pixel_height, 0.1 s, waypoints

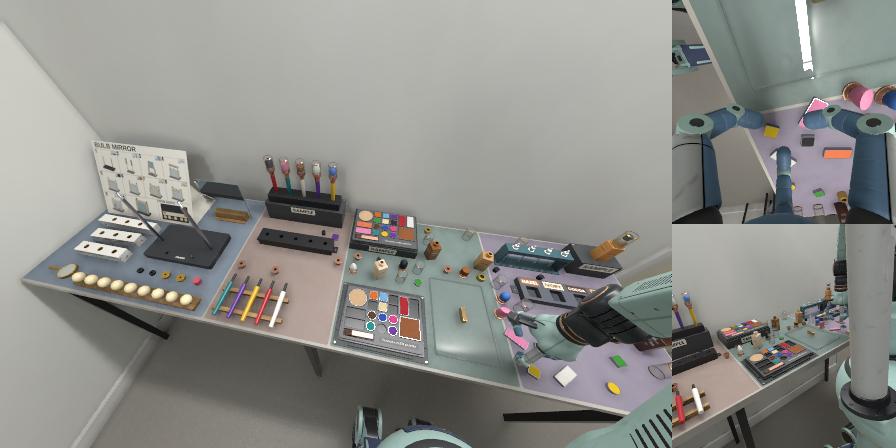R 486 643 142, -1 100 1, 81 0 59, 47, tips 0 -32 133, 27 16 133, -27 16 133. Base. Camera 713, 0 75 66, 100 0 0

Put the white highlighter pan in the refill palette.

R559362064499476499501t500500500i500500500m500500500 B500500500
